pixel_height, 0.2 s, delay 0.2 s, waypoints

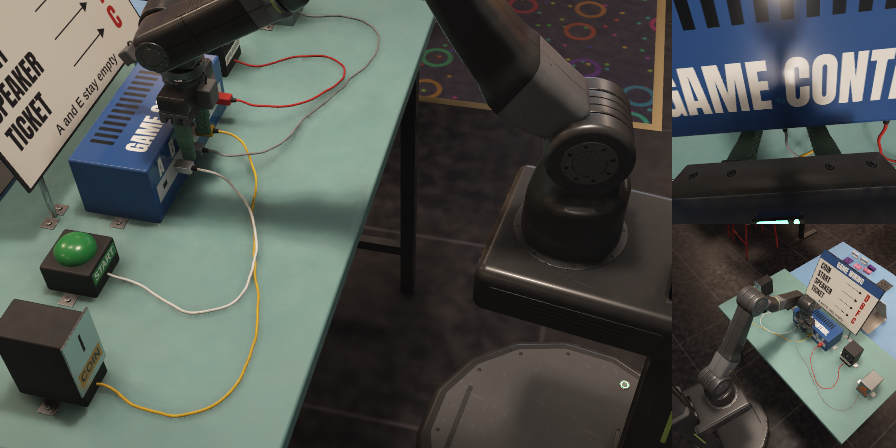R -266 896 1090, -1 100 0, 26 0 96, 53. Base. Camera 966, -4 71 70, 100 5 0

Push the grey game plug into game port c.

R227115130500500500557
